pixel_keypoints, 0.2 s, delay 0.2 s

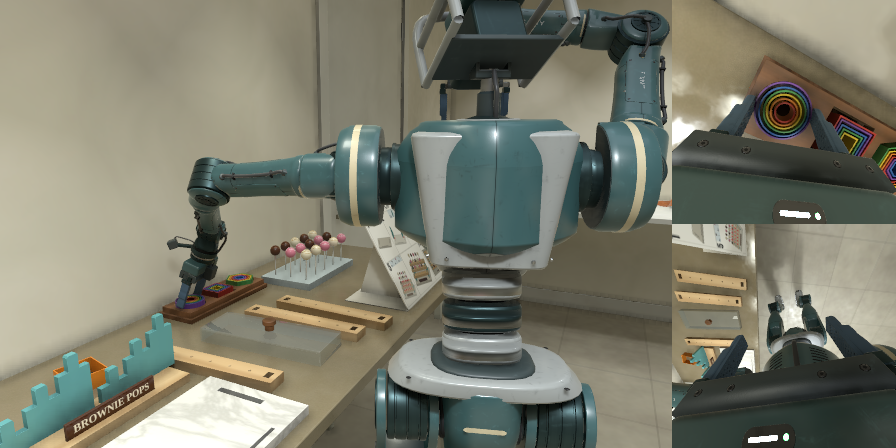R 293 -216 1087, 2 98 21, 98 2 -17, 110. L -397 199 1376, -35 89 29, 24 -21 95, 77. Base. Camera 527, -2 -98 -21

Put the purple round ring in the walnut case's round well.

L366551500364598505343619495 B500500500
